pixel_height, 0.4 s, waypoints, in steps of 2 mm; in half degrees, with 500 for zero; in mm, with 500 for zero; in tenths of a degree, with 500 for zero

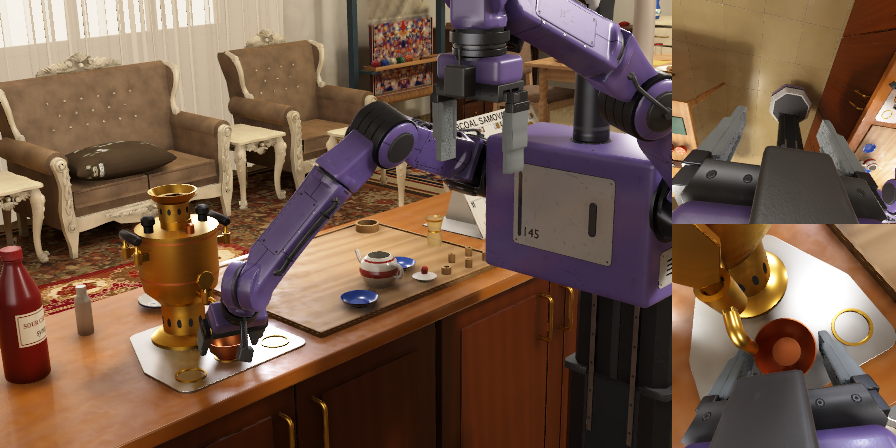R -222 717 1627, -27 74 62, 92 0 40, 86. L 164 275 1154, 0 100 0, -68 0 73, 94. Base. Camera 1684, -1 29 96, 100 3 0

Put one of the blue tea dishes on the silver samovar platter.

R238323507500500500500 L478155705 B500500500
